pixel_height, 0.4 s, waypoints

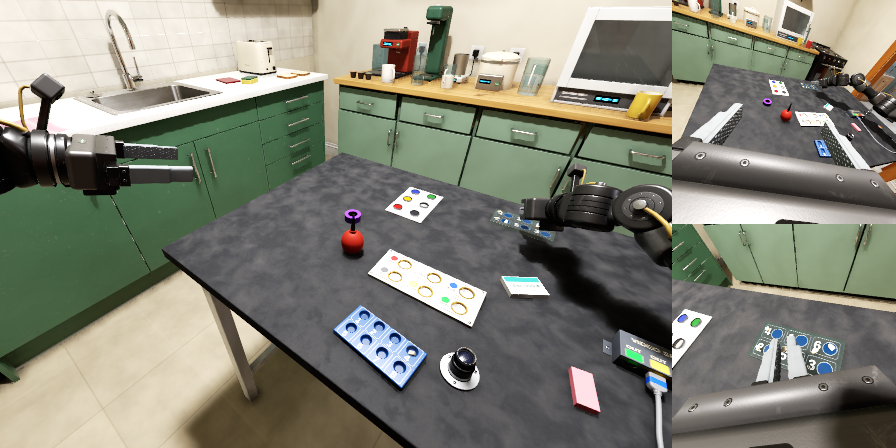R 484 409 612, 9 58 81, 99 0 -12, 11. L -246 188 418, 80 27 53, 57 -9 -82, 110. Camera 466, 0 59 81, 100 0 0

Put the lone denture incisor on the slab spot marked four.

R516212039501504500499 L175162277500500500500
